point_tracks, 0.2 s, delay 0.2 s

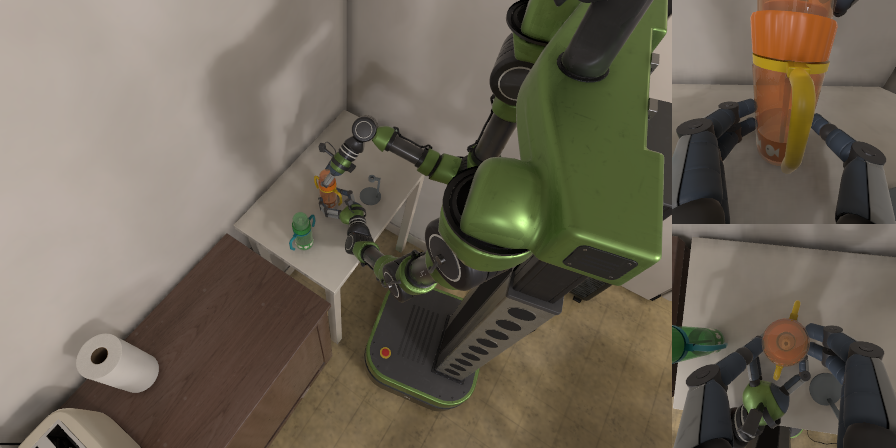R -29 -158 1352, -39 30 87, 39 -80 45, 44, tips 0 -30 144, 12 31 147, -12 31 146. L -21 -99 1445, -67 -57 49, 74 -59 33, 56, tips 0 36 145, 12 -37 146, -12 -37 147. Camera 2048, -2 -50 -86
0: (340.8, 160.1, 1.248)
1: (322.5, 182.9, 1.338)
2: (330.2, 168.7, 1.366)
3: (0.000, -0.030, 0.144)
4: (0.012, 0.031, 0.147)
5: (-0.012, 0.031, 0.146)
10: (352.2, 214.0, 1.387)
11: (337.0, 189.5, 1.458)
12: (321.2, 201.5, 1.433)
13: (0.000, 0.036, 0.145)
14: (0.012, -0.037, 0.146)
15: (-0.012, -0.037, 0.147)

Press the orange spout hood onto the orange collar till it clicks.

0: (340.9, 160.2, 1.249)
1: (321.9, 184.3, 1.336)
2: (330.8, 167.8, 1.370)
3: (0.000, -0.037, 0.144)
4: (0.012, 0.038, 0.147)
5: (-0.012, 0.038, 0.146)
10: (355.4, 216.9, 1.380)
11: (341.0, 191.3, 1.453)
12: (323.1, 205.1, 1.424)
13: (0.000, 0.043, 0.145)
14: (0.012, -0.044, 0.146)
15: (-0.012, -0.044, 0.147)
